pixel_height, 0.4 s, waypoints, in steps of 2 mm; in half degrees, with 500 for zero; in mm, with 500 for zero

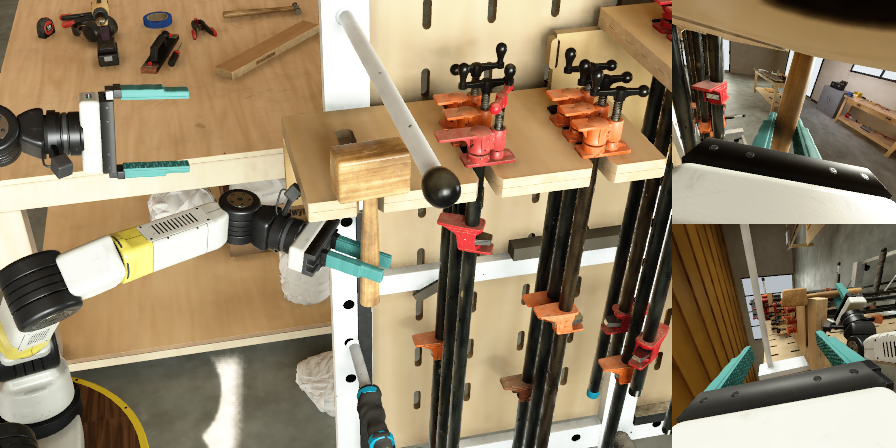R -244 648 1157, 96 12 25, -9 98 -16, 105. L 56 908 1150, 92 15 -37, -37 0 -93, 28. Camera 2256, -1 58 81, 100 2 0

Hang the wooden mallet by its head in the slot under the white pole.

R180129804 L371243675500500500490
